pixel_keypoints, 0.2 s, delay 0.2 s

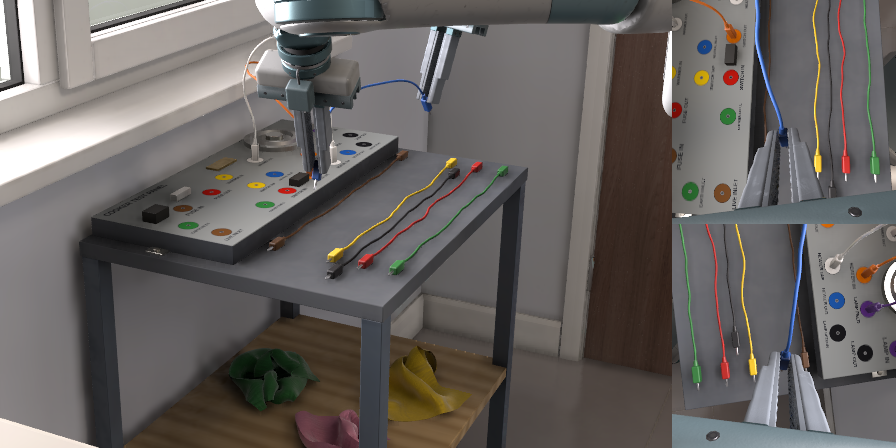R 159 -220 1910, -24 95 22, -75 -32 57, 11. L -27 -88 1563, 7 72 69, 96 15 -25, 11. Base. Camera 1394, 1 -93 -36

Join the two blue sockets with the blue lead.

R616208520590304506581300504 L464314534484385547472384544 B500500500
